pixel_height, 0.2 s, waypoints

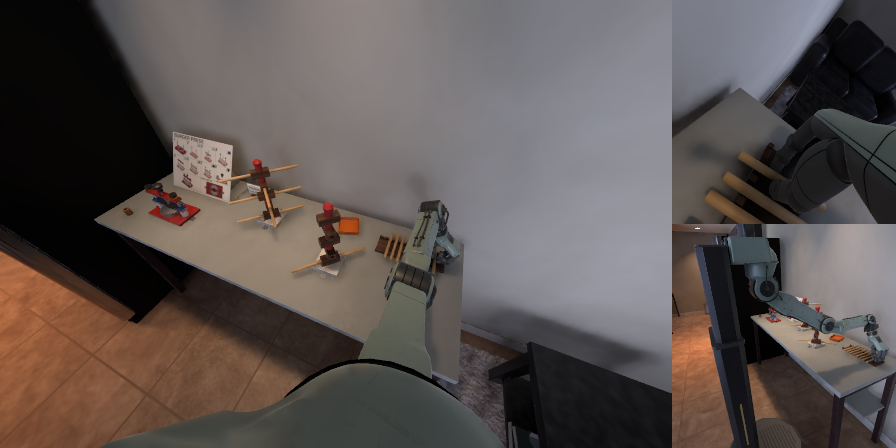R 422 768 554, -12 99 6, 91 14 -38, 8, tips 19 39 149, 31 65 151, 8 66 150, -13 48 77. Base. Head 23 46. Camera 798, 0 72 70, 100 0 0

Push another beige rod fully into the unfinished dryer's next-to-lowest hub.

R436254049500499499492t501512496i499492497m500493497r500500497 B500500500
